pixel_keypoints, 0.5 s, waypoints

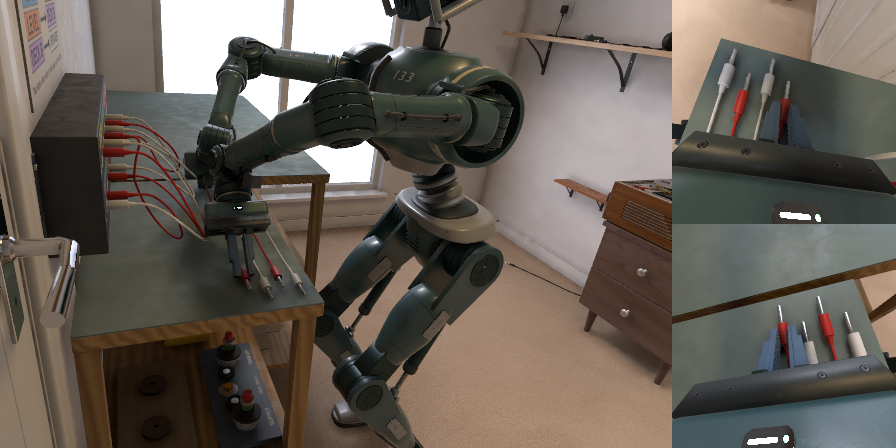R -326 -102 1196, -34 35 87, 92 -6 38, 12. L -160 80 836, 19 94 -29, -92 7 -39, 12. Base. Camera 448, 11 -91 -41

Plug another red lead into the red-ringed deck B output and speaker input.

R400352487370395460377392464 L429405497406493498418496480 B500500500
